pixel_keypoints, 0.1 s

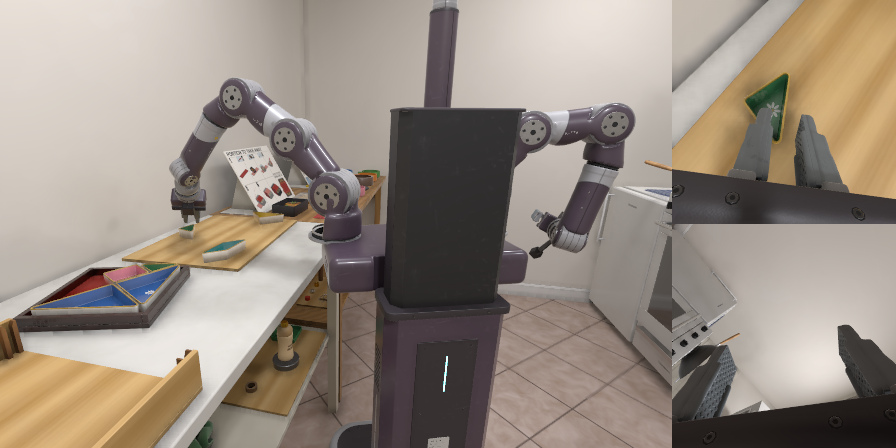R 660 -4 1089, 37 -17 91, -82 -52 23, 94. L -468 -21 1155, -24 54 80, 96 1 28, 24. Base. Camera 382, 0 -96 -27

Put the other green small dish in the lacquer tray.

R721508500 L353457506 B500500500
